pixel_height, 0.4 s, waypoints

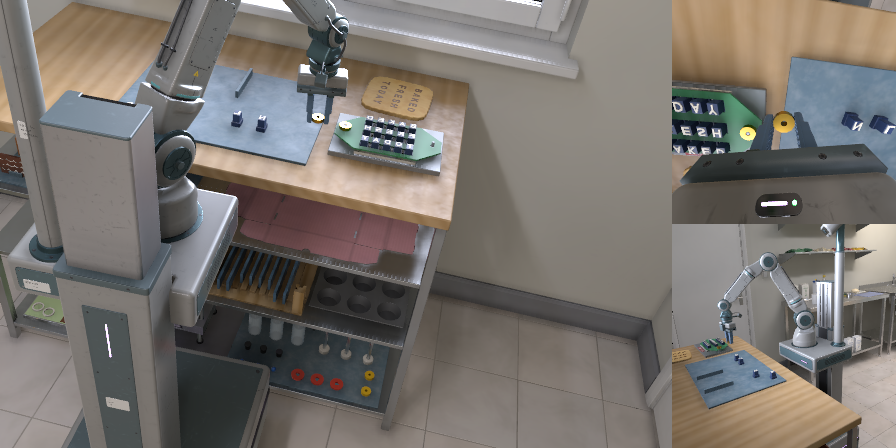R 59 887 1407, 0 100 0, -100 0 -1, 29. Base. Camera 971, 7 65 76, 99 -11 0

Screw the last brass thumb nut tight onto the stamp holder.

R350119085500446500471
